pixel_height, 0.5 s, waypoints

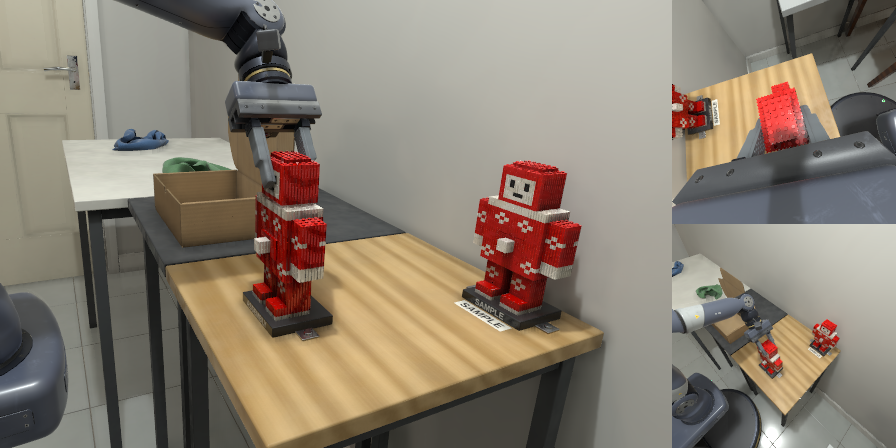R -50 132 600, 29 79 -54, -87 -1 -49, 47. Base. Camera 321, 2 30 95, 100 -6 0

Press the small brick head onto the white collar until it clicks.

R289182180500500500490 B500500500
